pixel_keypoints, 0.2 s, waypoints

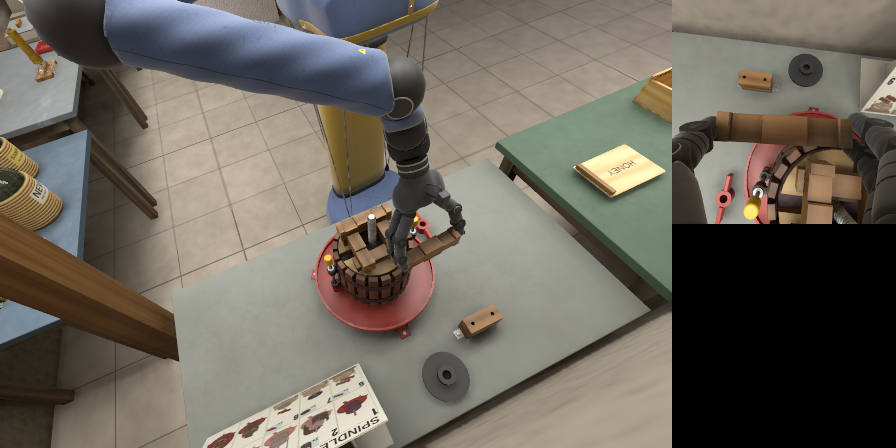R 207 43 691, 31 82 48, -88 44 -17, 134, tips 0 -79 178, 15 78 178, -15 78 179. Base. Camera 1631, -11 -56 -82

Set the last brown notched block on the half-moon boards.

R557446482594498483539538487t500522502i500480503m500480503 B500500500
